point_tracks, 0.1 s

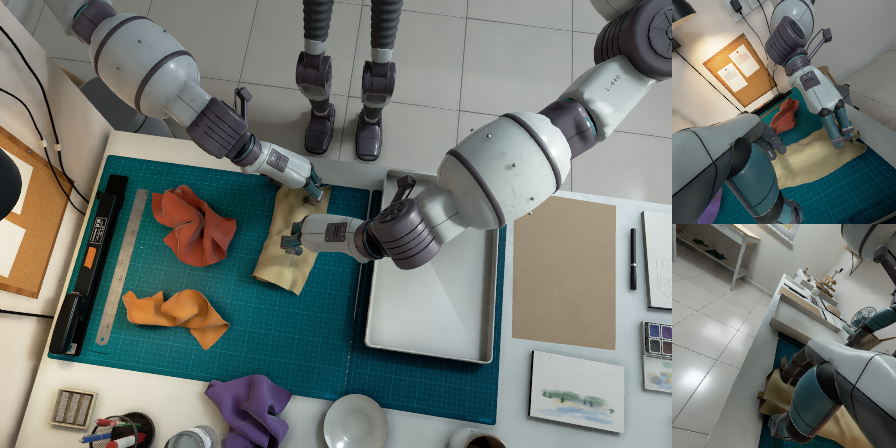R -94 -83 1084, 0 30 95, 94 33 -11, 53, tips 22 23 153, 30 94 155, 6 98 155. L -21 41 963, -7 28 96, 99 14 3, 82, tips 21 -7 153, 30 -109 155, 5 -109 155. Base. Camera 1038, 1 -29 -96
0: (286.7, 161.9, 0.970)
1: (276.3, 179.5, 1.088)
2: (307.4, 190.4, 1.080)
3: (0.022, 0.023, 0.153)
4: (0.030, 0.094, 0.155)
5: (0.006, 0.098, 0.155)
10: (327.6, 227.4, 0.848)
11: (350.2, 248.0, 0.964)
12: (298.1, 240.8, 0.961)
13: (0.021, -0.007, 0.153)
14: (0.030, -0.109, 0.155)
15: (0.005, -0.109, 0.155)
base: (0.000, 0.000, 0.000)

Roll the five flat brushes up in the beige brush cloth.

0: (281.7, 161.0, 0.970)
1: (271.6, 179.6, 1.088)
2: (303.2, 188.1, 1.082)
5: (0.006, 0.098, 0.154)
10: (312.9, 224.7, 0.853)
11: (338.9, 245.9, 0.969)
12: (285.1, 238.2, 0.967)
13: (0.021, -0.005, 0.153)
14: (0.030, -0.111, 0.155)
15: (0.005, -0.111, 0.155)
